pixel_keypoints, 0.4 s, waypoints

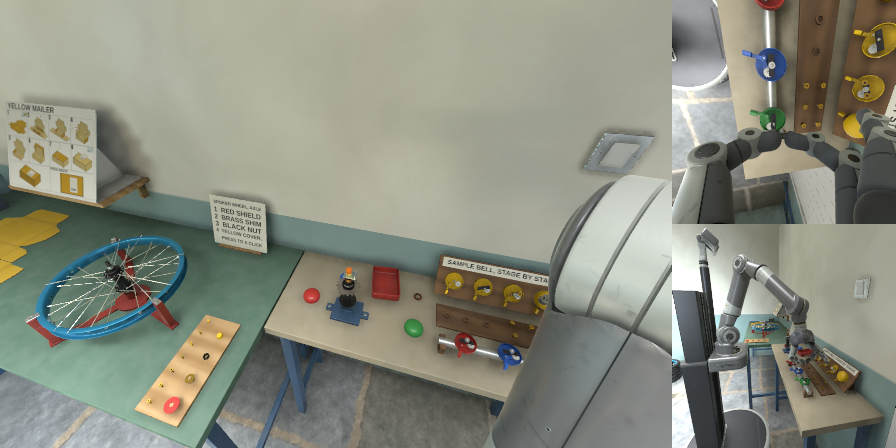R 528 272 615, 6 66 75, 32 -73 61, 3, tips 0 -16 158, 30 101 173, 0 11 160, -30 100 174. Base. Camera 734, 0 -78 -62

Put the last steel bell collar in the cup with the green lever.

R762672538728702537726691530t500502499i500500500m500496498r500500500 B500500500
